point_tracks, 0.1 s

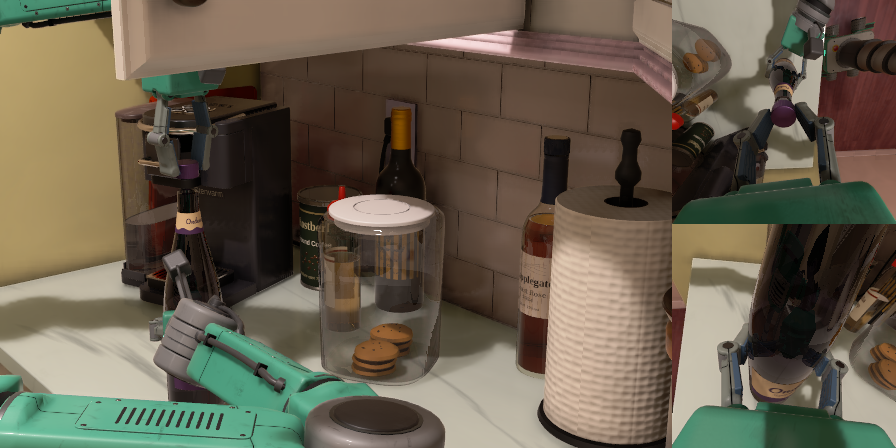R -174 124 1215, -16 1 99, 98 -6 17, 67. L -175 -71 1148, 1 96 28, -69 21 -69, 30. Base. Camera 560, -1 -96 -28
0: (195.7, 333.4, 1.097)
1: (157.1, 326.8, 1.208)
2: (228.7, 321.4, 1.223)
10: (178.2, 57.1, 1.114)
11: (166.3, 165.3, 1.131)
12: (200.6, 158.0, 1.165)
base: (0.000, 0.000, 0.000)

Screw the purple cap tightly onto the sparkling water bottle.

0: (196.1, 333.0, 1.097)
1: (161.5, 326.0, 1.209)
2: (224.9, 321.3, 1.222)
10: (178.2, 57.1, 1.114)
11: (169.6, 164.5, 1.134)
12: (197.5, 158.7, 1.162)
